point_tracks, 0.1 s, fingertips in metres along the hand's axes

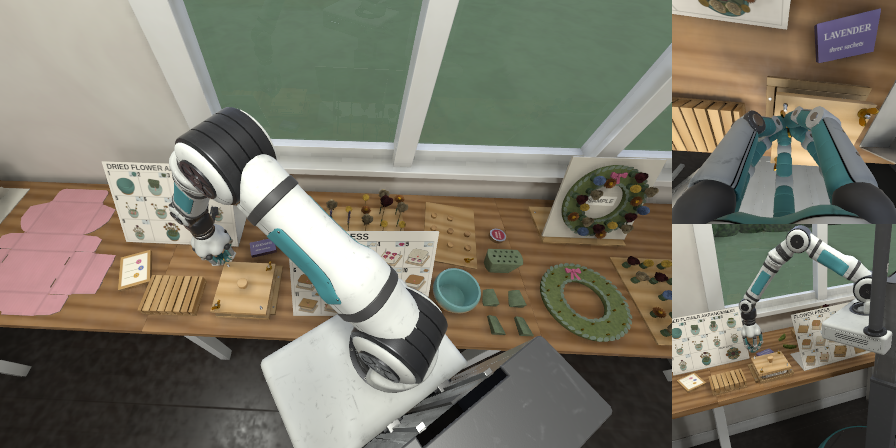R -359 108 928, 1 58 81, 64 63 -45, 3, tips 0 -8 145, 13 -5 145, 10 9 145, -4 6 148, -9 -3 147. Base. Camera 942, 0 -58 -82
0: (207.4, 236.5, 0.831)
1: (219.3, 254.7, 0.934)
2: (222.8, 259.7, 0.923)
3 thumb: (0.000, -0.008, 0.145)
4 index: (0.013, -0.005, 0.145)
5 middle: (0.010, 0.009, 0.145)
6 ring: (-0.004, 0.006, 0.148)
7 little: (-0.009, -0.003, 0.147)
base: (0.000, 0.000, 0.000)

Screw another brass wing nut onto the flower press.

0: (206.6, 237.6, 0.830)
1: (218.7, 255.9, 0.932)
2: (221.7, 260.3, 0.923)
3 thumb: (0.000, -0.001, 0.141)
4 index: (0.003, -0.001, 0.139)
5 middle: (0.001, 0.001, 0.138)
6 ring: (0.006, -0.008, 0.137)
7 little: (0.006, 0.002, 0.137)
